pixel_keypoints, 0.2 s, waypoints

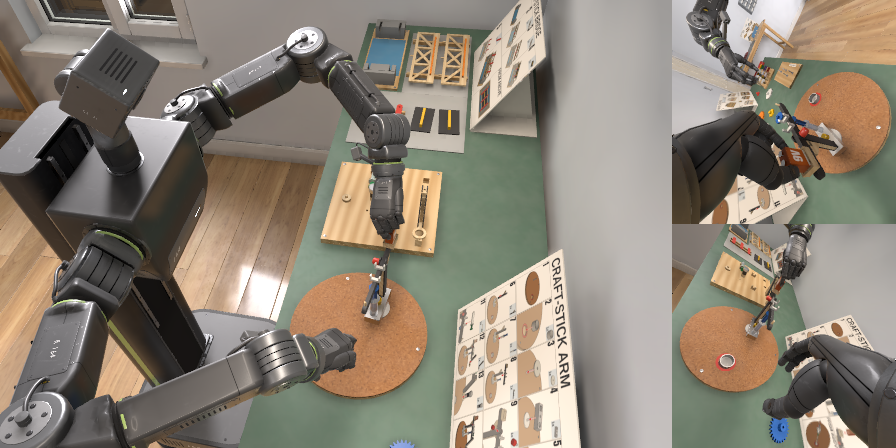R -11 234 869, 5 64 77, 71 -57 42, 47, tips 13 10 104, 20 69 106, 5 69 105, -9 34 55, -18 33 50. L 110 12 1061, 32 68 66, 34 -73 59, 12, tips 12 -21 104, 13 -54 105, 6 -38 52, -8 -36 47, -18 -35 43. Base. Camera 1014, -5 -64 -77

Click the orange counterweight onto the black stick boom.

R488655500477728499507685501t500500500i500500500r500500500l500500500 L537444500554497502550518498t500501500i500499500m500500500r500500500l500500500 B500500500
